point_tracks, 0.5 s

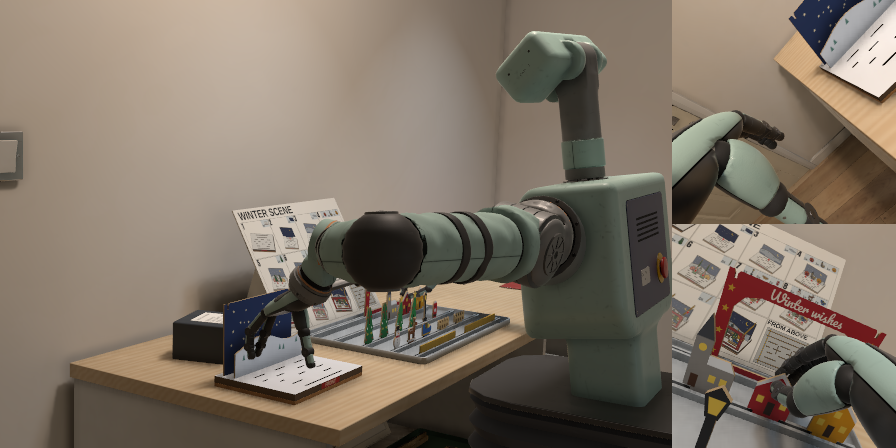R 182 175 2248, -59 80 0, -66 -49 57, 8, tips 17 45 99, 18 66 106, 4 66 105. L -81 199 1430, -3 99 12, 86 9 -51, 81, tips 13 10 103, 18 -89 104, 3 -90 105. Base. Camera 508, 4 -99 -13
0: (441.8, 256.2, 2.248)
1: (415.9, 300.1, 2.240)
2: (407.6, 293.9, 2.256)
3: (0.017, 0.045, 0.099)
4: (0.018, 0.066, 0.106)
5: (0.004, 0.066, 0.105)
10: (283.6, 276.9, 1.416)
11: (309.6, 360.9, 1.405)
12: (254.2, 350.0, 1.456)
13: (0.013, 0.010, 0.103)
14: (0.018, -0.089, 0.104)
15: (0.003, -0.090, 0.105)
base: (0.000, 0.000, 0.000)

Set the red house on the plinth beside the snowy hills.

0: (441.8, 260.3, 2.250)
1: (415.6, 304.0, 2.242)
2: (407.9, 298.2, 2.257)
3: (0.017, 0.049, 0.098)
4: (0.018, 0.064, 0.106)
5: (0.004, 0.065, 0.105)
10: (283.7, 276.9, 1.415)
11: (309.7, 360.9, 1.405)
12: (254.3, 350.0, 1.456)
